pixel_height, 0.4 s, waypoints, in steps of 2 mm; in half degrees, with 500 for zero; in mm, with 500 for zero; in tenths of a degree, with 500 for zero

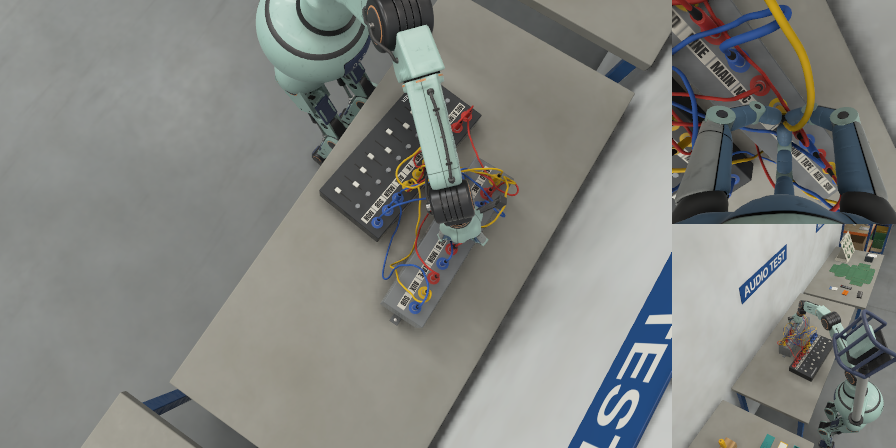R 304 1142 222, 34 94 -4, -17 2 -98, 7, tips 0 -12 134, 8 6 132, -11 7 134. Base. Camera 2143, 0 98 21, 100 0 0

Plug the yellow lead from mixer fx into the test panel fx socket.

R463233490500500500510t500522480i475485472m528483470 B500500500
